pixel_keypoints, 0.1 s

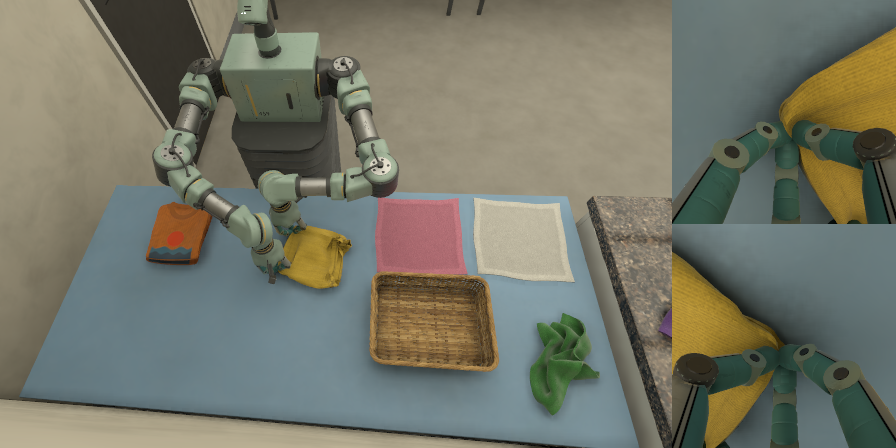R -185 131 1098, 7 49 87, -97 -18 18, 0, tips 0 -12 144, 6 0 147, -4 3 147. L -146 19 1157, 7 49 87, 97 19 -18, 0, tips 0 15 144, 4 1 148, -5 0 147. Base. Camera 1835, -7 -49 -87

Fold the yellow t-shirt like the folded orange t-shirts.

R429531479448561478429554485t500526483i461481459m536479462 L447472480463505479444499486t500473482i460520457m538519460 B500500500
